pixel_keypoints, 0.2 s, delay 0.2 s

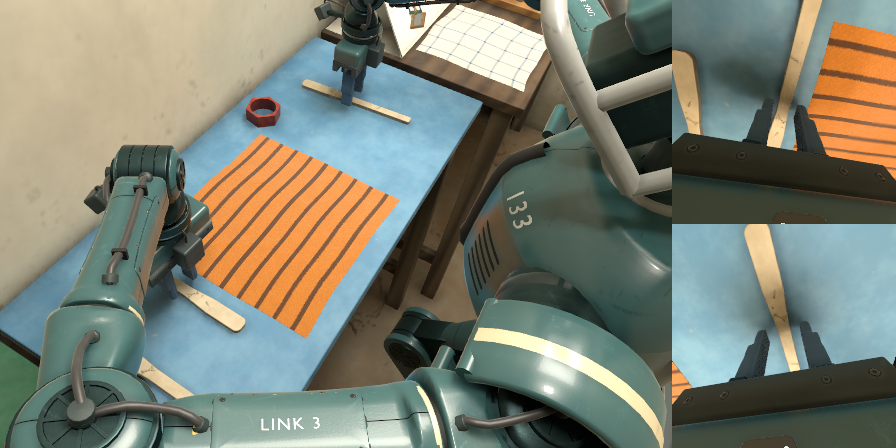R 32 -255 1026, -8 63 77, 44 -68 59, 40. L -214 77 727, -7 62 78, 53 -64 56, 28. Base. Camera 654, 8 -63 -77

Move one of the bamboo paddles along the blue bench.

R521226508508320508521296508 L330507514357569511333605511 B500500500
